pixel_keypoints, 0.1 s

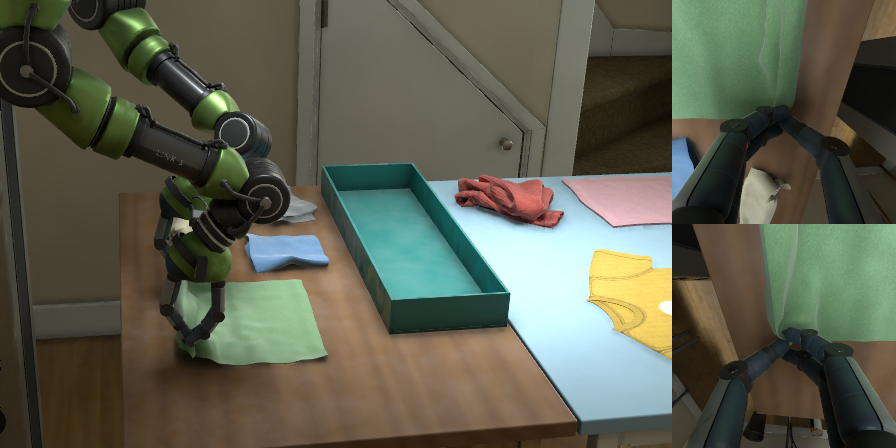R -208 154 1494, -17 92 36, 97 8 24, 0, tips 0 -3 145, 12 9 148, -12 2 145. L -251 66 1696, -17 91 37, -97 -9 -24, 0, tips 0 3 145, 12 -2 146, -12 -7 147. Base. Camera 788, 4 -92 -39

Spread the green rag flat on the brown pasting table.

R364554502t500513493i500486494m500493497 L354464502t500487493i500509496m500511495 B500500500
